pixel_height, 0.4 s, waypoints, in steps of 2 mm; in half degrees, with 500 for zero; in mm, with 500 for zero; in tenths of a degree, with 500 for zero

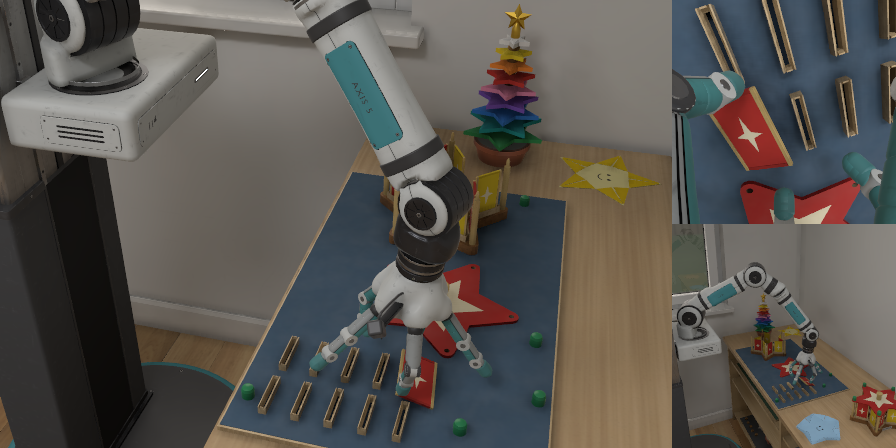R 84 737 816, -13 99 5, -7 -6 100, 97, tips 0 -56 146, 112 -36 130, 33 46 146, -33 46 146, -111 -36 131. Base. Camera 1561, 0 54 84, 100 0 0

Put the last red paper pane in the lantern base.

R389359406502492502501t500500500i500500500m500500500r500500500l497499497
